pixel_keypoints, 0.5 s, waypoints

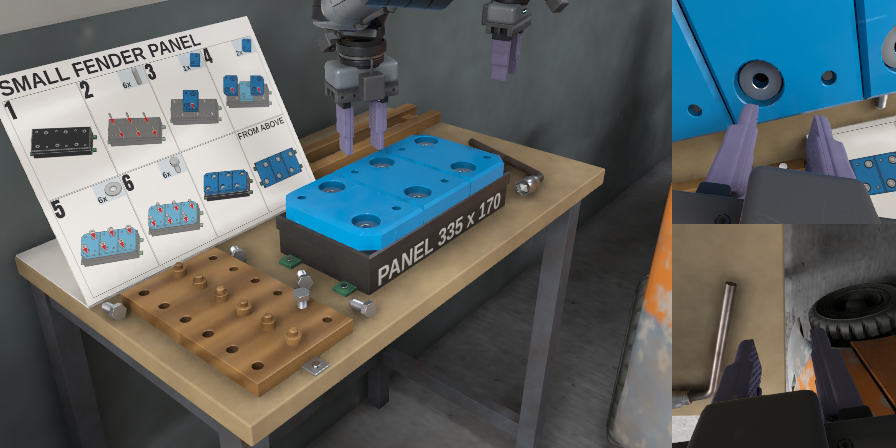R 305 -279 1319, 1 87 48, 54 -41 73, 40. L 38 -122 1084, 2 87 49, -93 20 -31, 39. Base. Camera 511, -1 -87 -48

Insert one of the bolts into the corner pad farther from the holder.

R673168500 L456289454443420449477404463 B500500500
